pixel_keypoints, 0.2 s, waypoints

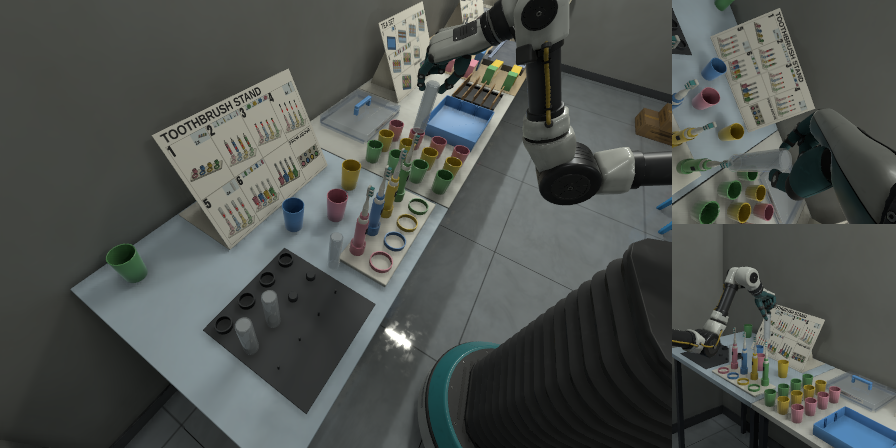R 207 -293 664, -7 35 93, -99 -15 -2, 14, tips 15 28 124, 15 68 125, 7 45 62, -10 42 56, -22 41 51. Base. Camera 643, 8 -65 -76

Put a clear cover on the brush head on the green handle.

R619222505599298504591296504t501511498i502490498m500499500r500500500l500500500 B500500500
